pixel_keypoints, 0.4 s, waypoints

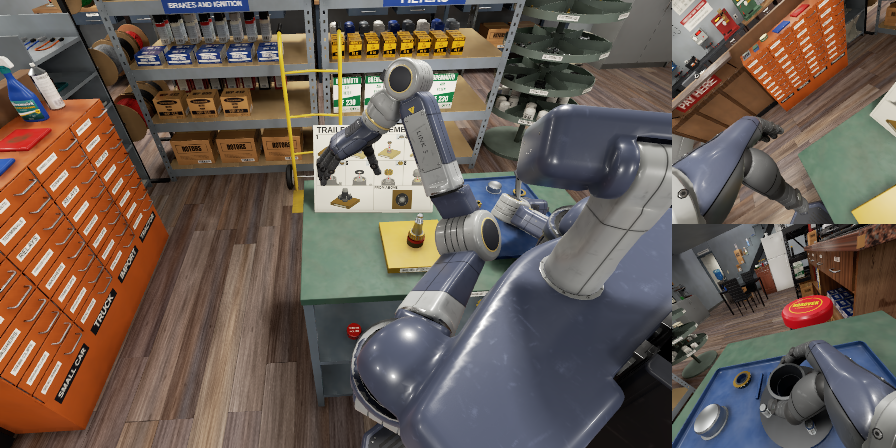R 634 -67 1141, 18 -11 98, 98 13 -16, 43, tips 16 18 124, 24 72 125, 6 80 125, -10 42 57, -22 41 53. L 33 -116 758, 9 67 74, 100 -5 -8, 96, tips 15 12 123, 21 -106 124, 4 -106 125, -13 -107 122, -28 -104 102. Base. Camera 813, -2 -73 -69

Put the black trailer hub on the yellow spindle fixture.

R703466490680463490695466493t503540486i497480494m500478494r500500499l500501498 L510350499540419500488424500 B500500500
